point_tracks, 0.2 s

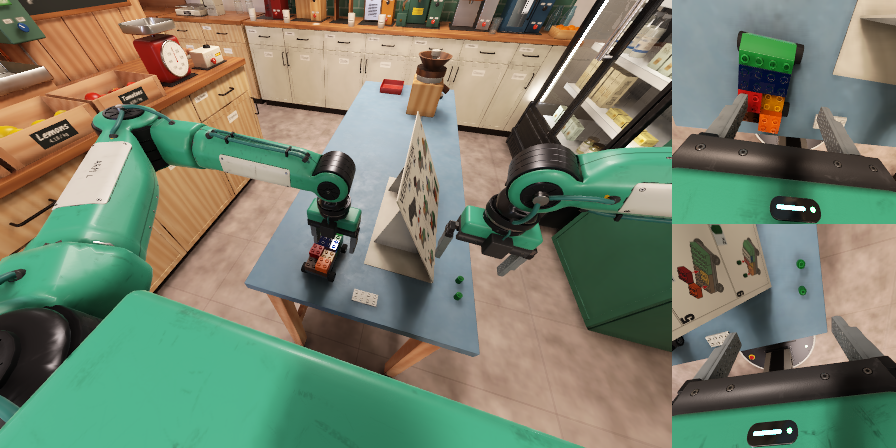R 274 73 460, 0 65 76, 94 27 -23, 110. L -4 47 570, 0 64 77, 94 26 -22, 84. Base. Head 17 50. Camera 574, 0 -64 -77
0: (502.2, 220.5, 0.369)
1: (436.1, 249.6, 0.475)
2: (504.5, 269.0, 0.445)
10: (333.2, 209.0, 0.478)
11: (353.2, 247.5, 0.559)
12: (314.5, 236.0, 0.582)
base: (0.000, 0.000, 0.000)
head: (0.302, 0.868)

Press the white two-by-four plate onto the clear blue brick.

0: (502.5, 220.6, 0.369)
1: (436.3, 249.6, 0.476)
2: (504.6, 269.0, 0.446)
10: (348.3, 224.1, 0.456)
11: (366.9, 261.7, 0.537)
12: (325.9, 249.7, 0.559)
